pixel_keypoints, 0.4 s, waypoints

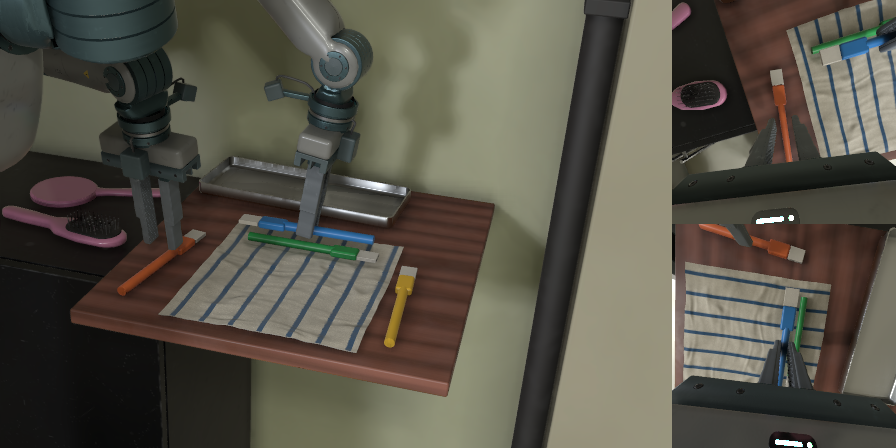R -42 2 1320, -19 86 47, 27 -41 87, 13. L -250 17 1289, 1 82 57, 92 22 -33, 30. Base. Camera 641, 5 -90 -44

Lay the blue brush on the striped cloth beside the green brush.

R487393501469507502474495499 L316420504342532504312521503 B500500500
